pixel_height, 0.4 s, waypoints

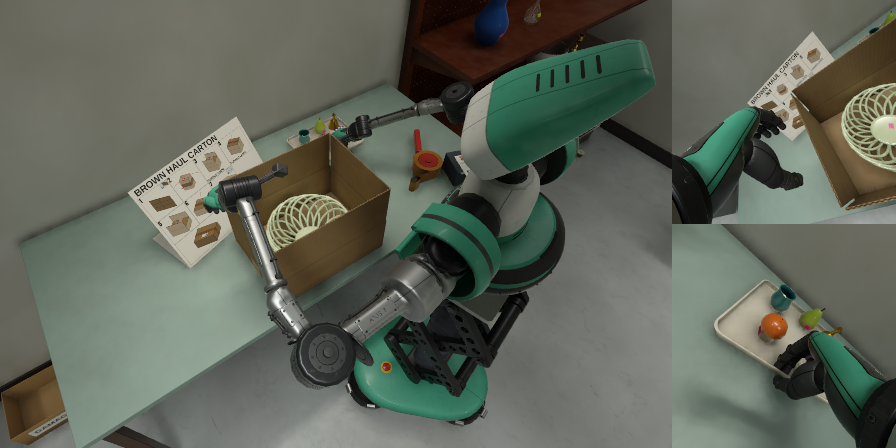R 21 1085 1164, -2 100 1, -61 -2 79, 6, tips 16 35 124, 24 57 126, 6 56 126, -10 40 66, -22 39 60. L -232 745 580, -1 100 1, 65 1 -76, 75, tips 15 -1 125, 21 -92 125, 4 -91 126, -13 -93 121, -27 -94 107. Base. Camera 1104, 0 80 60, 100 -1 0

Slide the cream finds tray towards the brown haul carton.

R351157014499493499494t503532485i496483492m499485491r500500497l501500497 L236215359t500500500i500500500m500500500r500500500l500500500 B500500500
